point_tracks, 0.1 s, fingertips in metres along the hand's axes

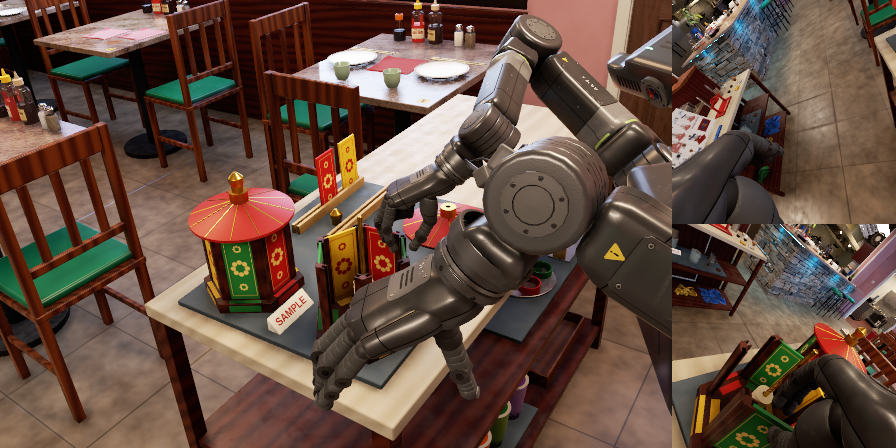R 110 31 1052, -8 86 50, -100 -8 -2, 17, tips 15 30 124, 23 62 125, 6 63 125, -10 42 59, -22 41 53. L 55 136 557, 8 86 51, 98 2 -19, 96, tips 15 12 123, 21 -106 124, 4 -106 125, -13 -107 122, -28 -104 102. Base. Camera 748, -8 -86 -51
0: (413.1, 175.8, 0.993)
1: (413.8, 243.0, 1.053)
2: (391.1, 241.0, 1.052)
3 thumb: (0.015, 0.030, 0.124)
4 index: (0.023, 0.062, 0.125)
5 middle: (0.006, 0.063, 0.125)
6 ring: (-0.010, 0.042, 0.059)
7 little: (-0.022, 0.041, 0.053)
10: (393.8, 266.5, 0.496)
11: (466.6, 385.5, 0.546)
12: (332.4, 376.1, 0.568)
13 thumb: (0.015, 0.012, 0.123)
14 index: (0.021, -0.106, 0.124)
15 middle: (0.004, -0.106, 0.125)
16 ring: (-0.013, -0.107, 0.122)
17 little: (-0.028, -0.104, 0.102)
base: (0.000, 0.000, 0.000)

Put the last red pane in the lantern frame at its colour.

0: (405.8, 150.0, 0.994)
1: (408.9, 218.7, 1.054)
2: (383.5, 216.0, 1.055)
3 thumb: (0.015, 0.028, 0.124)
4 index: (0.023, 0.065, 0.125)
5 middle: (0.006, 0.064, 0.125)
6 ring: (-0.010, 0.040, 0.064)
7 little: (-0.021, 0.040, 0.056)
10: (394.1, 266.8, 0.496)
11: (466.9, 385.8, 0.546)
12: (332.6, 376.4, 0.568)
